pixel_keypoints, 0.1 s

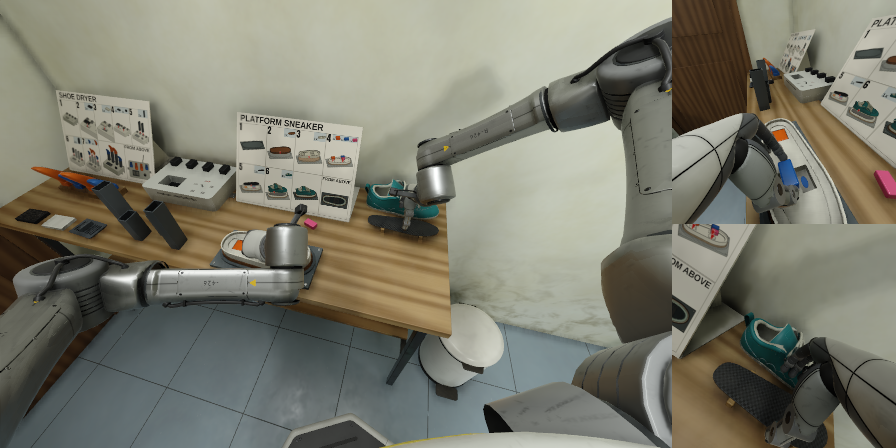R 212 -28 807, -9 67 74, 21 -71 67, 77, tips 11 4 134, 25 98 135, 7 98 135, -11 98 131. L -169 63 696, 11 28 95, 97 17 -17, 24, tips 14 -21 134, 16 -74 135, 7 -49 68, -11 -47 60. Base. Camera 631, 0 -69 -73

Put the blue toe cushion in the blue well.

R579441500566500504567471496t500499500i500500500m500500500r500500500 L422511535444528531435525527t500486498i502512497m500500500r500501500 B500500500
